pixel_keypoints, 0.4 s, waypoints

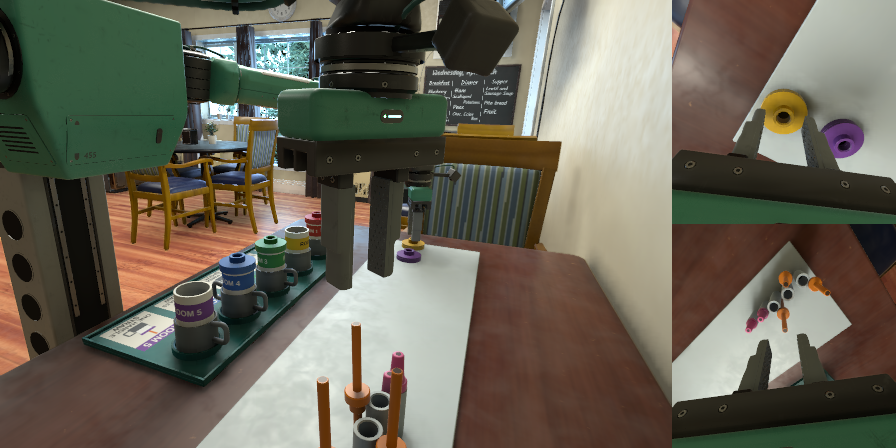R 18 30 282, -2 96 29, -81 16 -56, 29. L 193 22 937, -2 96 28, 0 28 -96, 41. Base. Camera 326, 2 -96 -28

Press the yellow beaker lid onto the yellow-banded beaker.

R530306500 L579449505 B500500500
